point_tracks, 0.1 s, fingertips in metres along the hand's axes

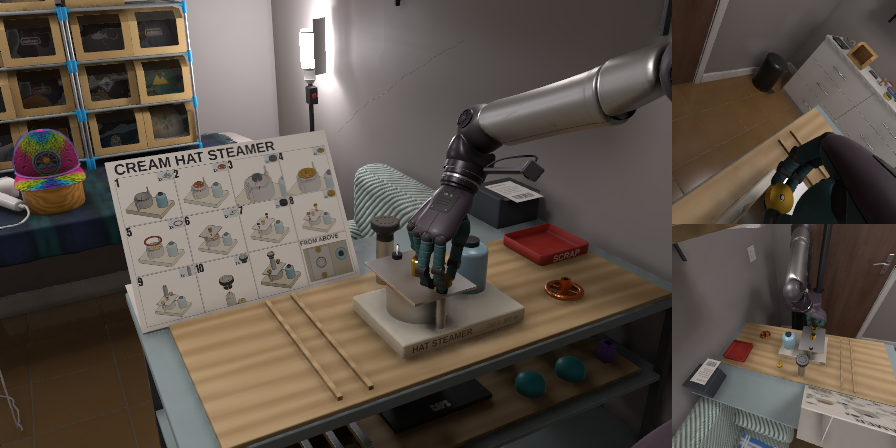R 165 83 949, 2 91 41, -67 32 -67, 20, tips 16 28 124, 24 63 125, 6 64 125, -10 42 56, -22 42 51. Base. Camera 586, -2 -92 -40
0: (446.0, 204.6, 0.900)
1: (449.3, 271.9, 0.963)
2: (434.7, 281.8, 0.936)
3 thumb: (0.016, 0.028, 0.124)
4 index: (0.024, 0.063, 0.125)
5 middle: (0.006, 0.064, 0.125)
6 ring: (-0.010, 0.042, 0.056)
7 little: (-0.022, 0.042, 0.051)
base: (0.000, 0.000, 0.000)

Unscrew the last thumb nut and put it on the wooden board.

0: (445.1, 203.7, 0.902)
1: (444.2, 272.6, 0.961)
2: (438.8, 279.8, 0.940)
3 thumb: (0.015, 0.049, 0.117)
4 index: (0.022, 0.054, 0.122)
5 middle: (0.006, 0.054, 0.121)
7 little: (-0.021, 0.042, 0.051)
